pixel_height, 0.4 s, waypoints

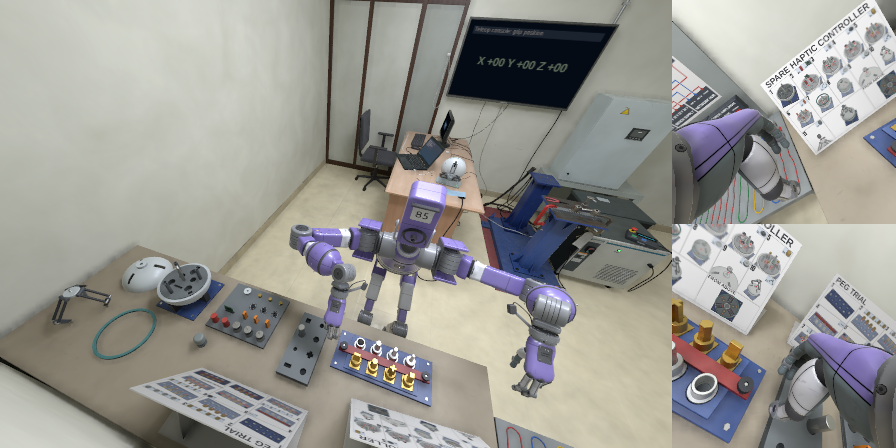R 49 874 454, 0 100 -1, -31 -1 -95, 41, tips 15 19 125, 23 75 126, 6 75 125, -10 40 66. L 569 757 266, 0 100 0, 31 0 95, 50, tips 15 -14 124, 24 -80 125, 6 -79 125, -10 -40 66. Base. Camera 1000, 3 63 78, 100 -6 0

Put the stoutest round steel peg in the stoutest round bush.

R300322115501500500501t500500500i500500500m500500500r500500500 L515375243500500500501t500500500m500499500r500500500 B500500500
